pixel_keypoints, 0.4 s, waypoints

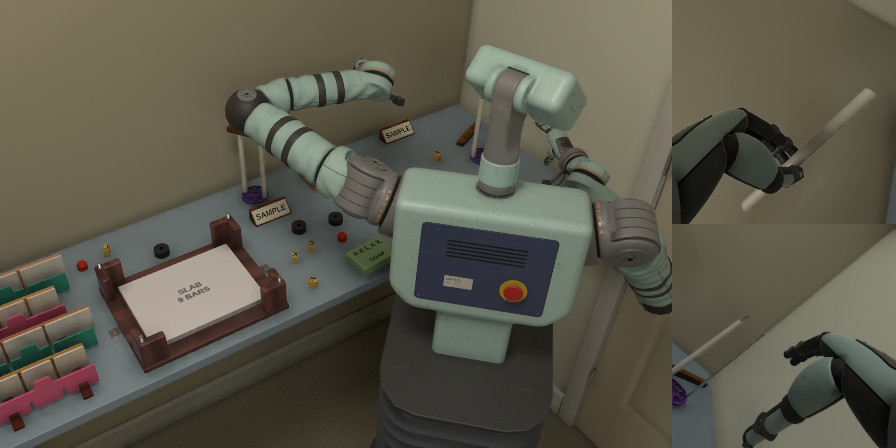R 506 -199 1839, -12 -5 99, -19 -98 -7, 81, tips 13 -10 103, 18 89 104, 3 90 105. L 45 -330 1806, -33 35 88, -6 92 -38, 8, tips 12 -27 104, 20 -47 105, 5 -48 105. Base. Camera 1221, 0 -75 -66

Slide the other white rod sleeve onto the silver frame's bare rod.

R726372500708408500702347500 L579208457555237465558228462t500496499i499503499m500502499 B500500500
